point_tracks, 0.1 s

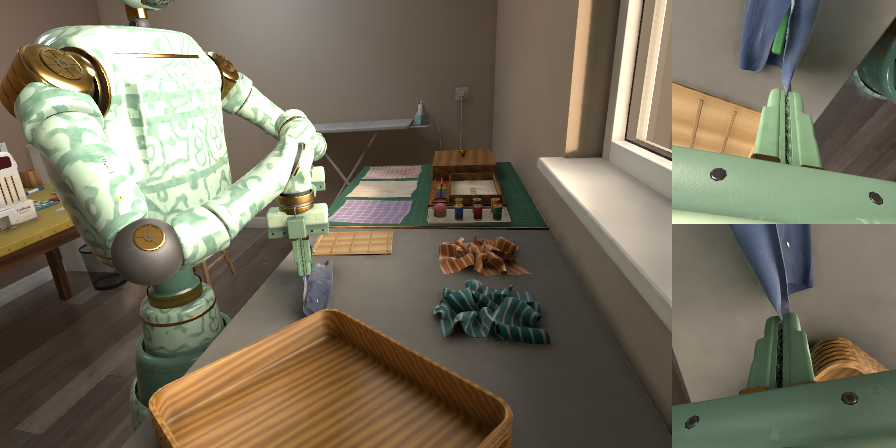R -62 85 837, 9 94 32, 100 -8 -3, 2. L -74 -10 1027, 8 94 33, -100 8 1, 2. Base. Camera 454, -8 -94 -33
0: (295.7, 207.6, 0.799)
1: (297.4, 267.4, 0.838)
2: (308.5, 266.5, 0.837)
10: (298.3, 169.0, 0.988)
11: (299.1, 219.2, 1.027)
12: (308.1, 218.4, 1.027)
base: (0.000, 0.000, 0.000)

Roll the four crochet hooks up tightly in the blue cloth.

0: (297.5, 207.5, 0.799)
1: (299.6, 267.1, 0.838)
2: (309.9, 266.3, 0.838)
10: (299.9, 168.7, 0.988)
11: (301.1, 218.9, 1.027)
12: (309.5, 218.2, 1.027)
